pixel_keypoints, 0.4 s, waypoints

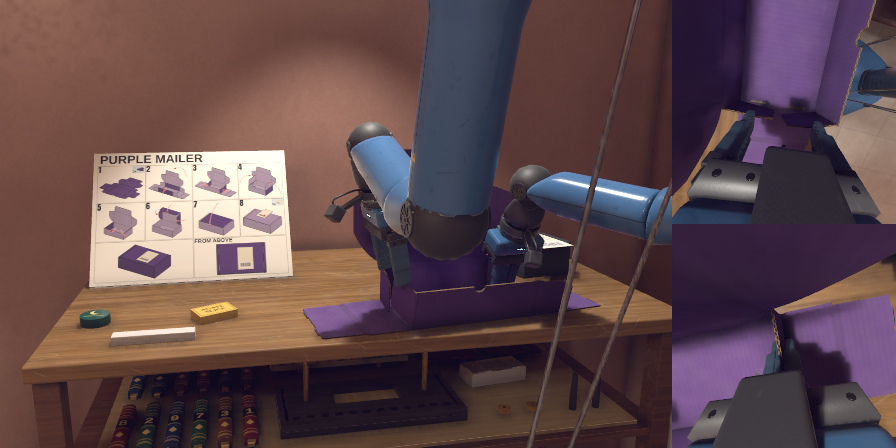R 319 120 1133, -9 83 55, 97 -5 24, 7. L 101 80 1019, 20 94 29, 25 24 -94, 80. Base. Camera 380, 0 -98 -21

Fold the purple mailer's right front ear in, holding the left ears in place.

R678521502658597502667596500 L541476523560582529544558518 B500500500
